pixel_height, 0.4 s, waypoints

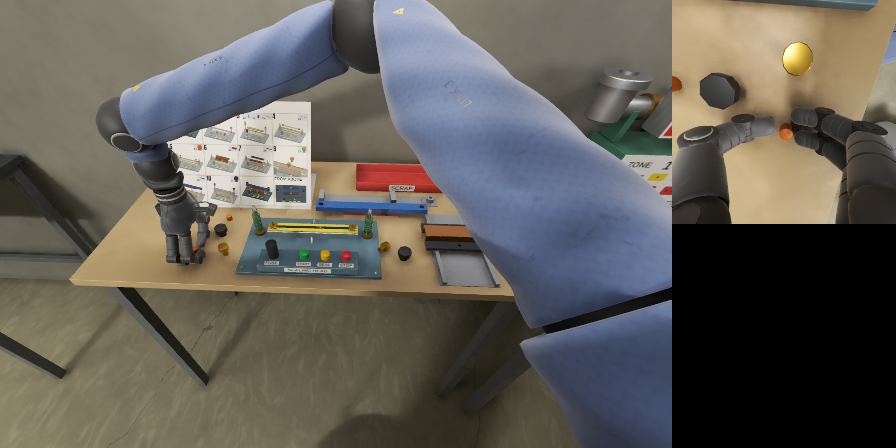R -355 571 497, 0 100 0, -5 0 -100, 19, tips 0 -21 158, 15 17 160, -15 24 160. Base. Head -4 43. Camera 573, 0 69 72, 100 0 0

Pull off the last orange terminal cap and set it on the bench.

R197248010500501500494t500503499i500498499m500496499 B500500500
